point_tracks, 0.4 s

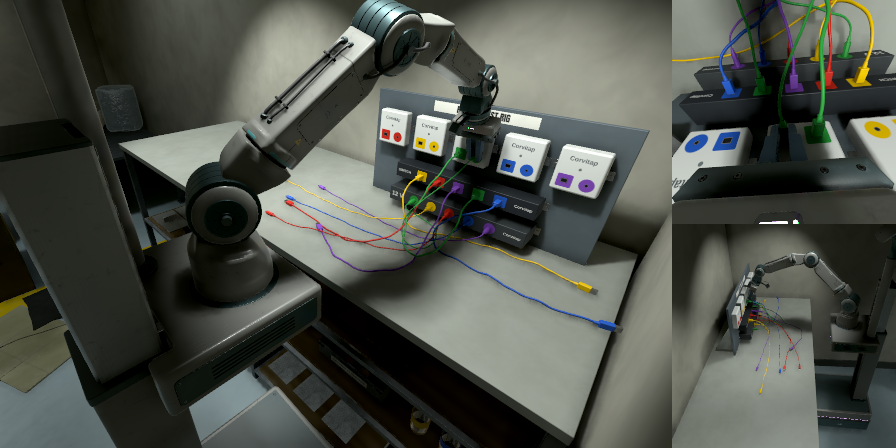R 389 -191 966, 26 65 71, -72 -36 59, 12. Base. Camera 551, 2 -86 -51
0: (474.9, 117.5, 0.880)
1: (479.1, 156.1, 0.957)
2: (468.3, 153.4, 0.975)
base: (0.000, 0.000, 0.000)

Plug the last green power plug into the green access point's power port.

0: (474.8, 117.2, 0.880)
1: (481.5, 156.4, 0.952)
2: (466.0, 152.5, 0.979)
